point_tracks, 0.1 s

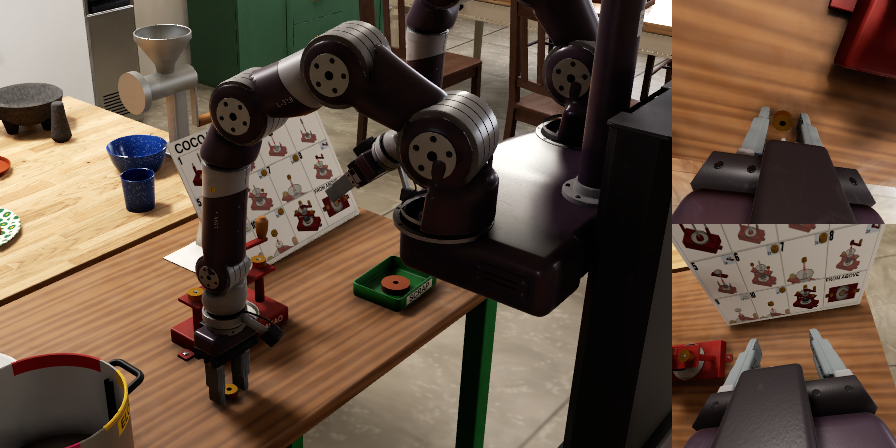R 20 -73 1769, -57 43 70, 61 -36 71, 70. L -173 265 1481, -1 89 45, 64 -34 69, 41. Base. Camera 1786, 0 -89 -45
0: (383.1, 155.7, 1.685)
1: (331.0, 193.2, 1.737)
2: (358.9, 177.9, 1.801)
10: (224.6, 324.4, 1.427)
11: (241.3, 378.3, 1.502)
12: (214.2, 395.8, 1.460)
base: (0.000, 0.000, 0.000)

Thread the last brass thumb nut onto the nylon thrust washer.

0: (382.9, 155.7, 1.685)
1: (330.8, 193.2, 1.737)
2: (358.7, 178.0, 1.801)
10: (224.7, 324.4, 1.427)
11: (235.6, 382.0, 1.493)
12: (220.1, 392.0, 1.469)
